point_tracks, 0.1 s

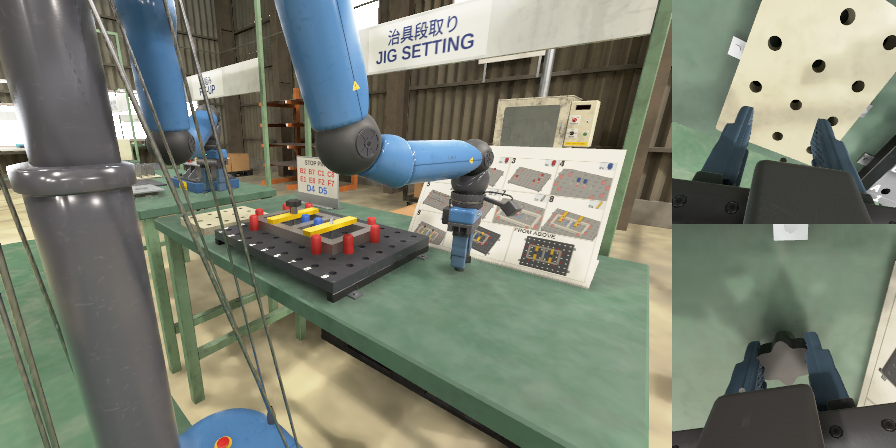R 281 78 711, 0 96 28, 56 -23 79, 37. L -408 -126 1062, 0 96 28, 88 13 -45, 54. Base. Camera 306, 0 -96 -29
0: (465.7, 205.6, 0.678)
1: (456.3, 261.6, 0.688)
2: (462.6, 253.6, 0.734)
10: (210.0, 149.1, 1.028)
11: (221.9, 186.5, 1.045)
12: (206.3, 184.8, 1.078)
base: (0.000, 0.000, 0.000)

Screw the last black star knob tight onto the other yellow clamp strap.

0: (465.9, 203.9, 0.677)
1: (458.6, 257.4, 0.702)
2: (460.9, 254.5, 0.718)
10: (209.9, 149.1, 1.028)
11: (221.9, 186.5, 1.045)
12: (206.3, 184.8, 1.078)
